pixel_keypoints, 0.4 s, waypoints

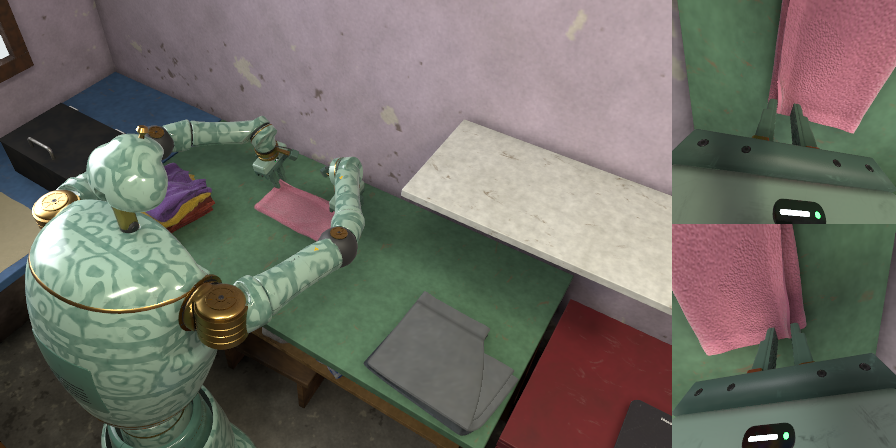R 34 -25 1766, 4 53 85, 55 -72 43, 20. L -173 -131 1864, 18 60 78, -54 72 -43, 20. Base. Camera 1296, 0 -69 -72

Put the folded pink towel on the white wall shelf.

R514444506516477514523461509 L435389506448427512455411509 B500500500
